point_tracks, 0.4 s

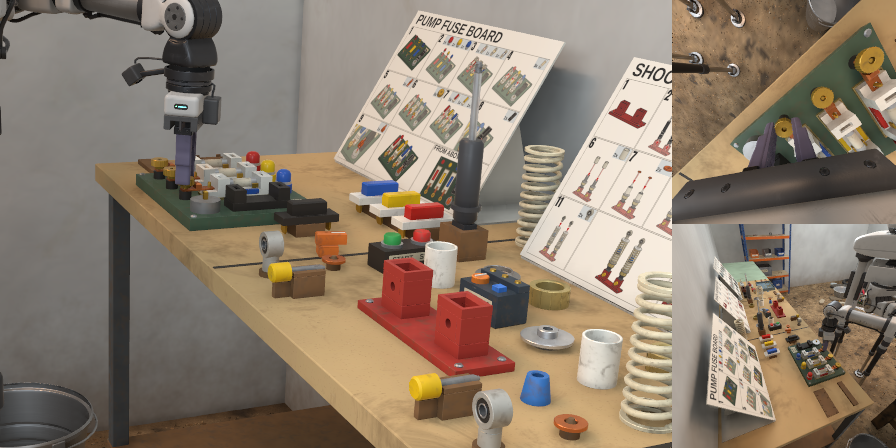R -216 -72 1600, -8 96 28, 5 -28 96, 22. Base. Camera 1208, 6 -96 -28
0: (187.6, 89.3, 1.567)
1: (181.3, 176.0, 1.580)
2: (186.5, 169.1, 1.620)
base: (0.000, 0.000, 0.000)

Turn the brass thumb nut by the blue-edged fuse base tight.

0: (189.7, 88.7, 1.567)
1: (180.3, 172.4, 1.595)
2: (193.5, 171.5, 1.606)
